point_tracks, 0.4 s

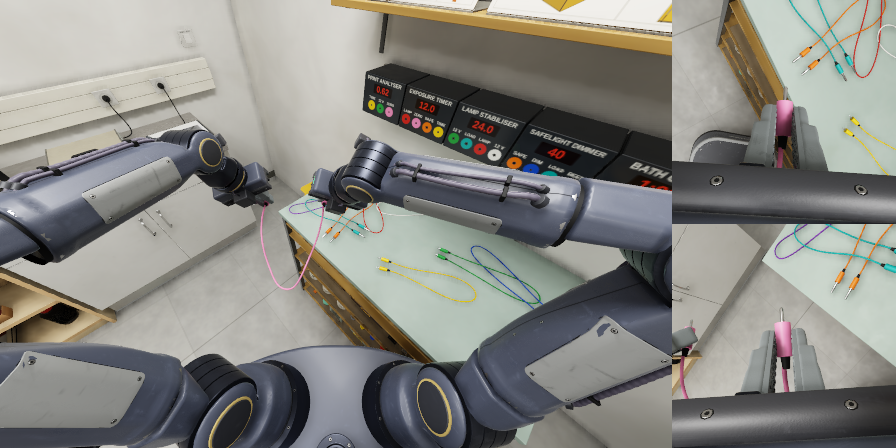R -24 -60 533, -33 6 94, 92 26 31, 12. L -179 -61 570, 23 24 94, 93 -34 -14, 12. Base. Head 0 50. Camera 740, 0 -64 -77
0: (343.3, 187.0, 0.420)
1: (318.5, 195.7, 0.528)
2: (331.1, 199.6, 0.538)
10: (233.5, 179.0, 0.457)
11: (270.2, 196.9, 0.567)
12: (259.0, 201.4, 0.572)
base: (0.000, 0.000, 0.000)
head: (0.000, 0.871)

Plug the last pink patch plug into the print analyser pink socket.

0: (331.8, 178.8, 0.452)
1: (309.1, 187.4, 0.557)
2: (316.3, 190.5, 0.565)
10: (219.8, 174.8, 0.448)
11: (261.2, 187.1, 0.559)
12: (254.5, 189.4, 0.565)
